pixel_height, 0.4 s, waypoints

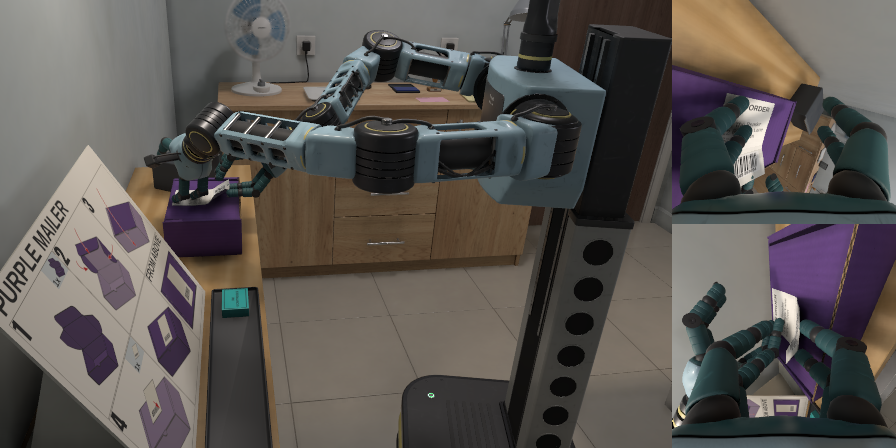R -201 423 1075, -85 50 -16, 49 87 10, 26, tips 19 -19 131, 19 23 133, -19 20 131, -19 -19 131. L -295 412 1067, -46 62 63, -37 -78 50, 76, tips 19 48 131, 19 -44 132, -19 -46 131, -19 48 131. Base. Camera 535, 2 43 90, 100 -4 0

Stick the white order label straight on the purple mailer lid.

R232175120500500499485t500500500i500491496m500499500r500500500 L177178114500500500521t500500500i500479496m500481496r500500501 B499500500
